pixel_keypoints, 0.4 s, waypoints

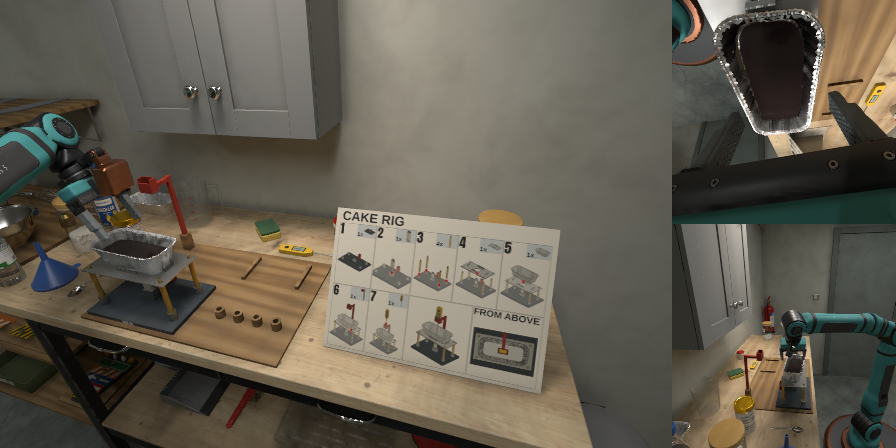R -500 1 824, 47 82 33, 22 -48 85, 92. Base. Camera 611, -5 -87 -49

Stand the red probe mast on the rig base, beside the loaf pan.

R249405504277484528294461510 B500500500
